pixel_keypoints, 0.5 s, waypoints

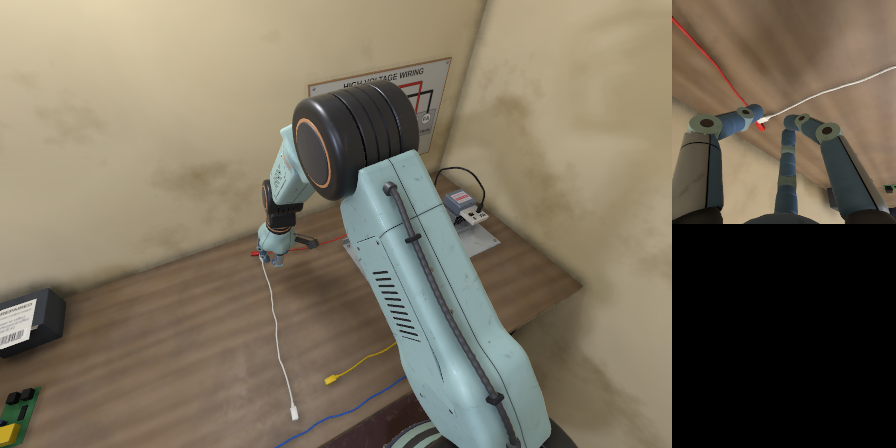R -165 90 836, -22 59 78, -65 50 -57, 26, tips 0 -36 146, 7 4 147, -13 14 153. Base. Head -33 45. Camera 742, 0 -70 -71

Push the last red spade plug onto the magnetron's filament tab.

R439509506442541502433555505t500500499i500500500m500500500 B500500500 E500500
